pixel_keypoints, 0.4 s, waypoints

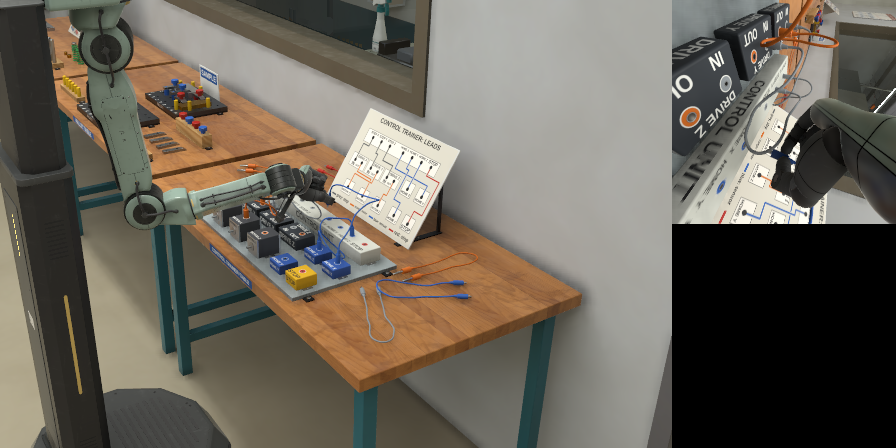R -15 -74 2330, 80 31 52, -38 -41 83, 0, tips 22 42 129, 25 66 132, 8 54 76, -14 52 67. Base. Camera 1078, 1 -90 -44

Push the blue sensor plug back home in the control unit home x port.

R458448503496467501492462504t502508497i502492495m500500500r500499500
